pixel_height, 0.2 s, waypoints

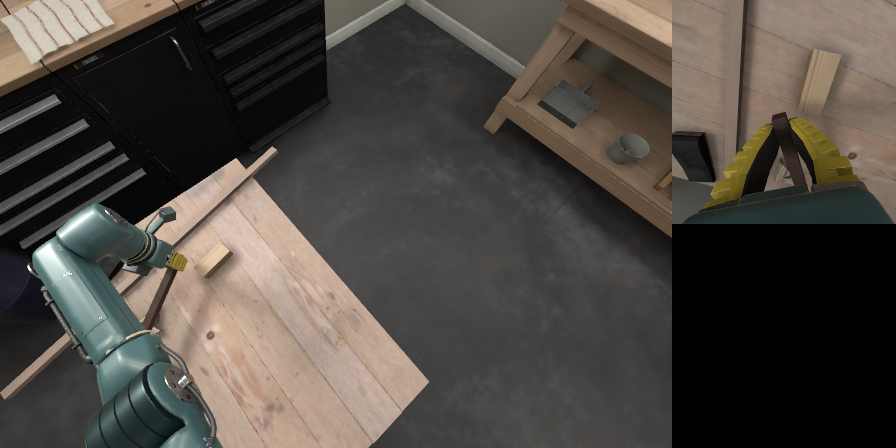R -385 656 154, -1 100 1, 97 1 -23, 13. Base. Camera 730, 0 93 36, 100 0 0

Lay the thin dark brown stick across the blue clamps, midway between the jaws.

R171260096500451499493 B500500500
